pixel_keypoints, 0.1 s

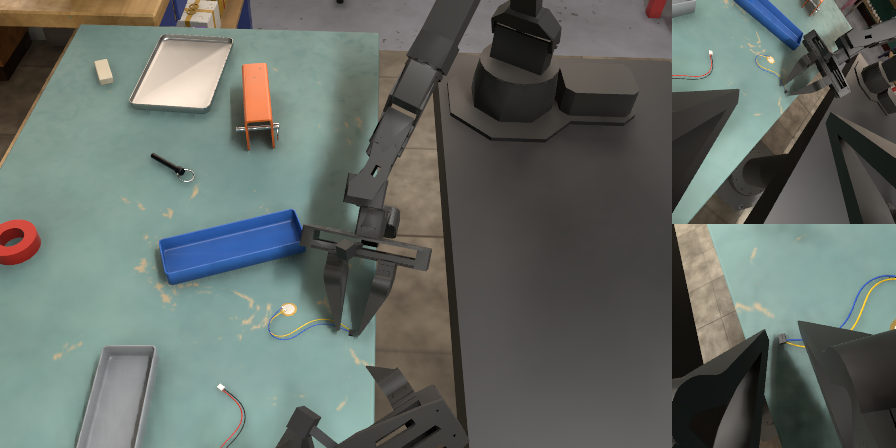R 18 115 795, -19 98 5, -96 -19 18, 24. L 4 148 566, -15 -25 96, 84 -55 -1, 66. Camera 678, 0 -67 -74

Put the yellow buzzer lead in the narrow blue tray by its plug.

R531496504519649506503643501 L532881500546722500460806500
